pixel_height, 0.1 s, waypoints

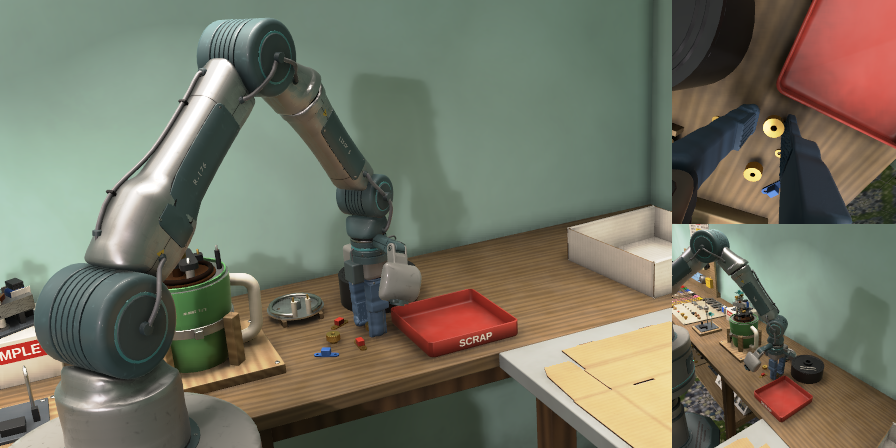R 5 669 1433, -1 100 -1, 49 0 -87, 32. Camera 681, -3 31 95, 100 10 0

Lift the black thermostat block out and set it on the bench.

R374314037500500500507
